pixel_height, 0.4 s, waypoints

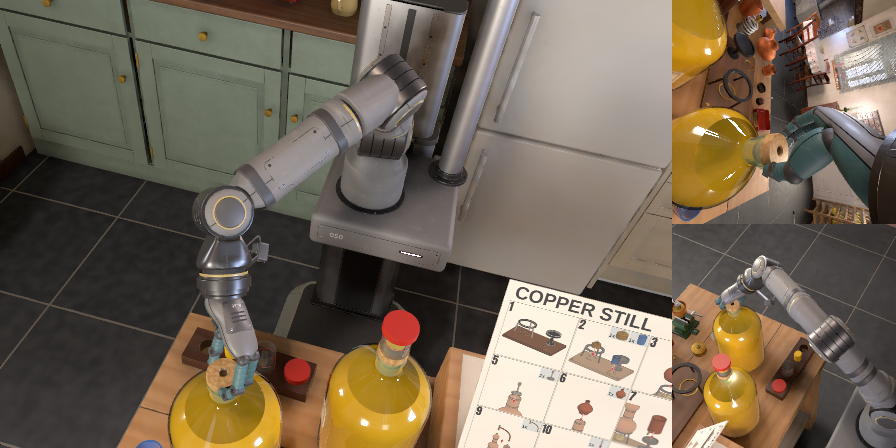R -76 658 373, -30 93 -20, 55 -1 -84, 35, tips 12 12 104, 17 61 105, 3 59 105. Base. Camera 970, 8 70 71, 99 -11 0

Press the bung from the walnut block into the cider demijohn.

R223373315500500500487t499507499i500495500m500497499 B501500500
